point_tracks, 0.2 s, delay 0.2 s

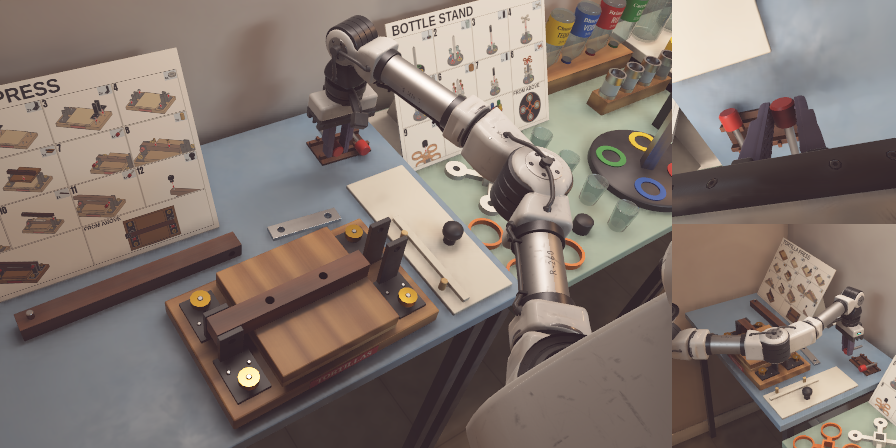R 0 -140 1204, -11 66 75, -87 30 -40, 23. Base. Camera 1666, 12 -66 -74
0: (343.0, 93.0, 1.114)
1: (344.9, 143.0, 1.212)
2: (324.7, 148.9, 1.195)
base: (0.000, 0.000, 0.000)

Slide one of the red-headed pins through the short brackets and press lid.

0: (331.8, 120.0, 1.015)
1: (329.1, 174.0, 1.108)
2: (318.7, 177.3, 1.100)
